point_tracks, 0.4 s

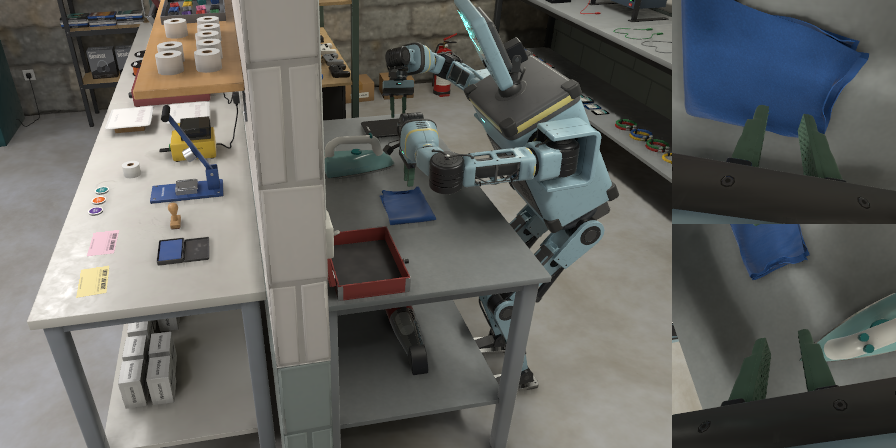R 228 -401 2208, 1 100 4, -100 1 2, 28. L 248 -150 2057, 2 83 55, -17 -54 82, 31. Base. Camera 1074, -2 -84 -53
0: (397.0, 80.5, 2.203)
1: (403.9, 113.4, 2.207)
2: (390.7, 113.6, 2.208)
10: (409.4, 147.3, 1.991)
11: (405.7, 175.6, 2.078)
12: (409.8, 182.7, 2.036)
base: (0.000, 0.000, 0.000)

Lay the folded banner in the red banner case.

0: (397.1, 80.5, 2.203)
1: (404.0, 113.4, 2.207)
2: (390.7, 113.6, 2.208)
10: (420.8, 159.1, 1.910)
11: (415.8, 186.1, 2.004)
12: (421.2, 196.0, 1.955)
